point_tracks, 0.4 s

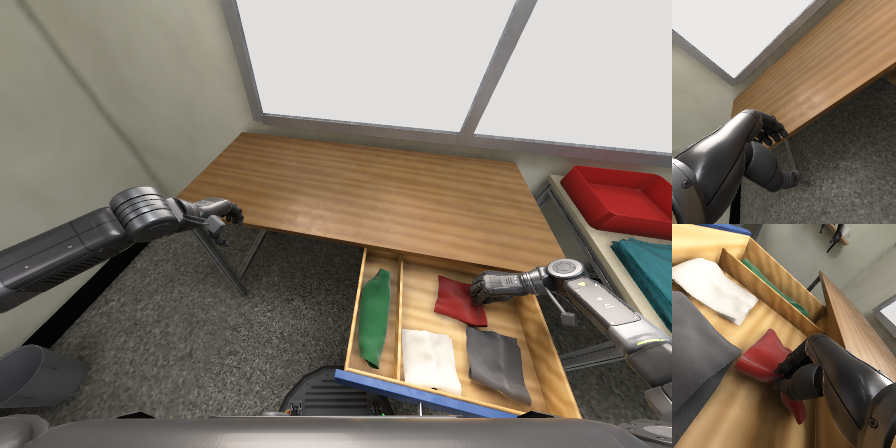R 440 237 694, -15 62 77, -96 -26 3, 0, tips 15 36 125, 22 50 125, 3 49 127, -12 47 122, -28 49 109. L -272 19 583, 2 59 81, -21 79 -58, 56, tips 15 -11 125, 21 -82 125, 4 -83 126, -13 -83 121, -27 -85 109. Base. Head 0 49. Camera 1446, 0 -66 -75
0: (505.3, 283.1, 0.602)
1: (480.1, 300.2, 0.694)
2: (473.8, 298.5, 0.694)
3: (0.015, 0.036, 0.125)
4: (0.022, 0.050, 0.125)
5: (0.003, 0.049, 0.127)
6: (-0.012, 0.047, 0.122)
7: (-0.028, 0.049, 0.109)
10: (208.7, 199.2, 0.486)
11: (223.2, 242.7, 0.561)
12: (237.2, 219.1, 0.605)
13: (0.015, -0.011, 0.125)
14: (0.021, -0.082, 0.125)
15: (0.004, -0.083, 0.126)
16: (-0.013, -0.083, 0.121)
17: (-0.027, -0.085, 0.109)
base: (0.000, 0.000, 0.000)
head: (-0.001, 0.849)

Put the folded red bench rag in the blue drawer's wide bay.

0: (509.7, 284.4, 0.604)
1: (484.7, 301.3, 0.696)
2: (478.2, 299.6, 0.697)
3: (0.017, 0.062, 0.116)
4: (0.020, 0.036, 0.120)
5: (0.005, 0.040, 0.122)
6: (-0.012, 0.048, 0.122)
10: (208.6, 199.2, 0.486)
11: (223.2, 242.7, 0.561)
12: (237.2, 219.0, 0.605)
